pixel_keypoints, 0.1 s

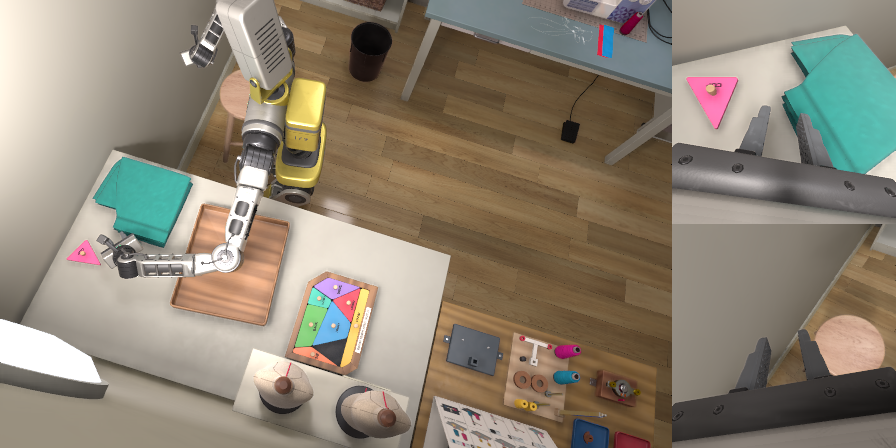R -544 -652 1812, -39 -35 85, 88 -42 24, 33. L -716 50 1552, -53 -36 77, 79 -55 28, 33. Base. Camera 1648, 10 -34 -94

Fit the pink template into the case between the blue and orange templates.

R362247500351248500364241500 L288543500 B545501521
